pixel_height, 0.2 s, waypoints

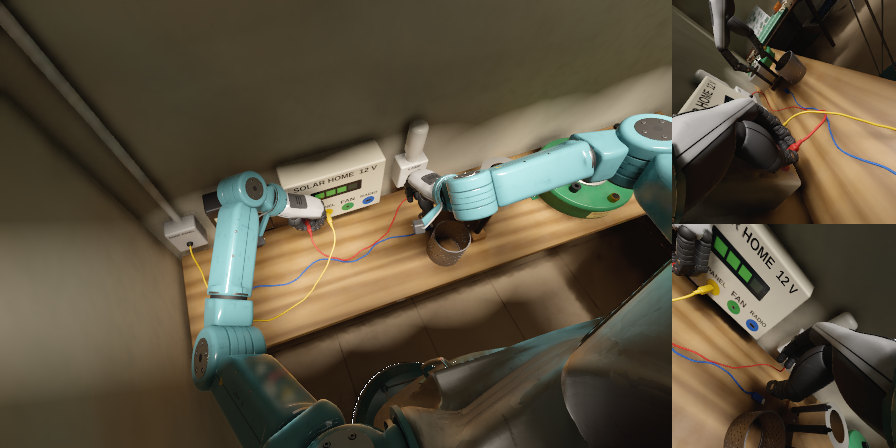R 164 643 407, 5 100 5, -33 -3 95, 32, tips 15 23 124, 21 71 125, 4 71 125. L -80 697 391, 0 99 11, -96 3 -26, 6, tips 15 -33 124, 22 -54 125, 8 -53 125. Base. Camera 821, -2 87 49, 100 3 0

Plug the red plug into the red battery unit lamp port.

R416205178500499499499t500500500i500500500m500500500 L309224123501502500494t503460480i497521489m498515491 B500500500
